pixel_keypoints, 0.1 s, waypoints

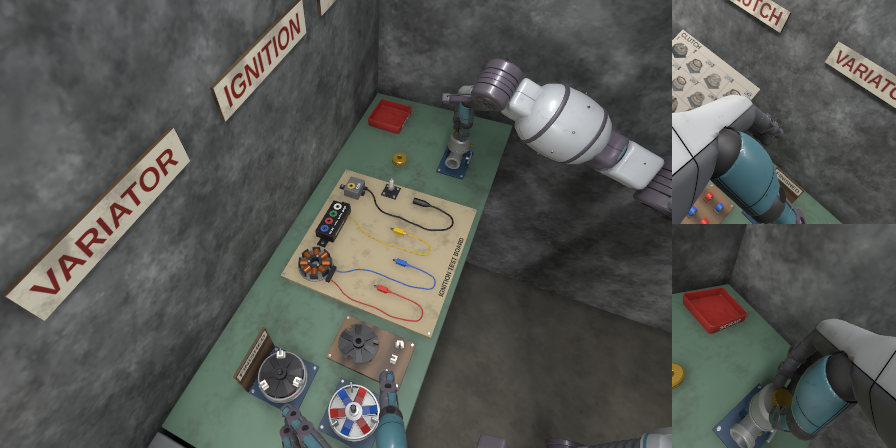R 344 -258 1135, 5 59 81, 12 -80 58, 23, tips 21 34 153, 34 78 154, 9 78 155. L 6 242 573, -28 -39 88, 94 -29 17, 119, tips 21 13 152, 30 -130 154, 6 -130 154. Base. Camera 921, -7 -58 -81

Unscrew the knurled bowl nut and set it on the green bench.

R634301499625363502624350497t500500500i500496500m500502500 L535871500 B500500501
